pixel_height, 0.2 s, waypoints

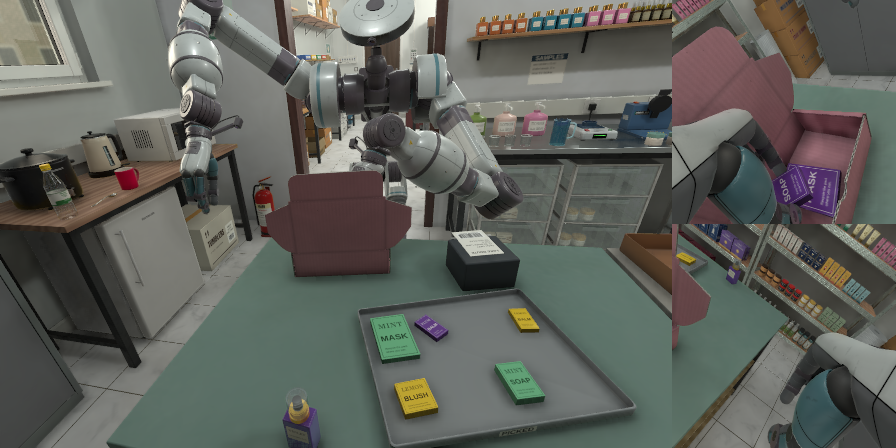R -361 309 793, 0 100 0, -10 0 -99, 16, tips 21 33 153, 23 83 155, 9 54 93. L 13 384 746, 0 100 1, 67 -1 74, 23, tips 22 -28 153, 22 -87 155, 9 -56 79. Base. Camera 479, -3 45 89, 100 7 0

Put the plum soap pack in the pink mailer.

R208202170500500500499t500500500i500500500m500500500 L341238066499500501485t501492499i501508499m500501501
